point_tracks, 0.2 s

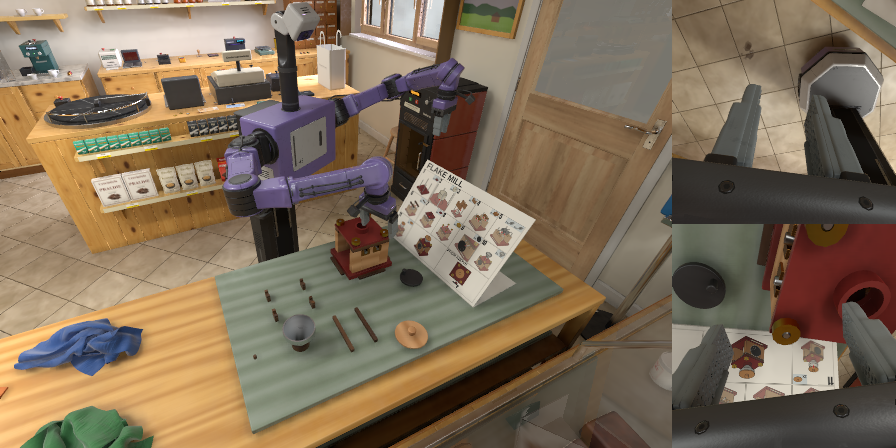R 128 9 1034, 13 67 73, -77 -40 50, 87. L 399 -358 1318, 1 81 59, -70 43 -57, 36. Base. Camera 816, -1 -81 -59
0: (376.2, 196.7, 0.947)
1: (392.8, 233.3, 1.007)
2: (363.4, 218.8, 1.061)
10: (444.9, 97.6, 1.247)
11: (435.2, 131.6, 1.302)
12: (443.0, 127.6, 1.334)
base: (0.000, 0.000, 0.000)

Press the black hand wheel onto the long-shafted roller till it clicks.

0: (395.7, 208.6, 0.909)
1: (414.8, 241.8, 0.976)
2: (382.7, 227.4, 1.029)
10: (445.0, 97.7, 1.247)
11: (435.3, 131.7, 1.302)
12: (443.0, 127.7, 1.334)
